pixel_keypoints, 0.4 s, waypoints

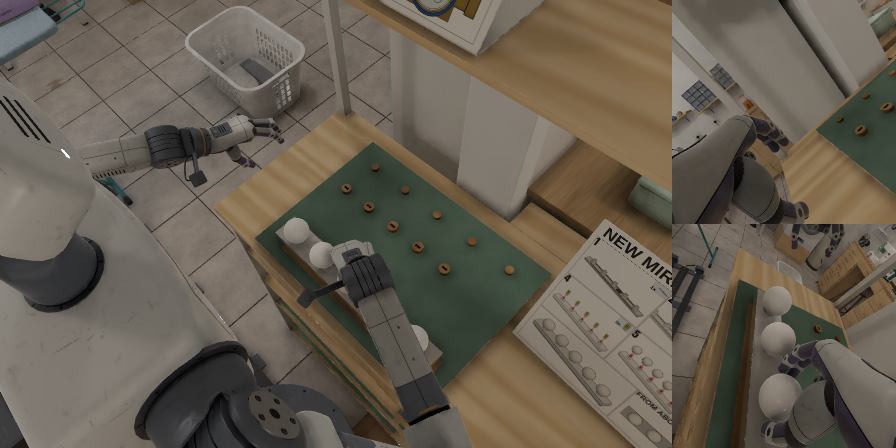R 28 112 1039, 13 52 85, -31 -79 53, 60, tips 15 9 124, 24 84 125, 6 84 125, -10 40 64, -21 39 59. L -160 -164 1162, 51 23 83, -72 65 25, 71, tips 15 -4 124, 23 -90 125, 6 -90 125, -10 -40 66, -21 -39 60. Base. Camera 1022, -12 -51 -85

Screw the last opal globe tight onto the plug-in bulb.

R506541499534591508493573491t500500500i500500500m500500500r500500501l500500500 L392358500413411501443366499t500501500r500500500l500500500 B500500500
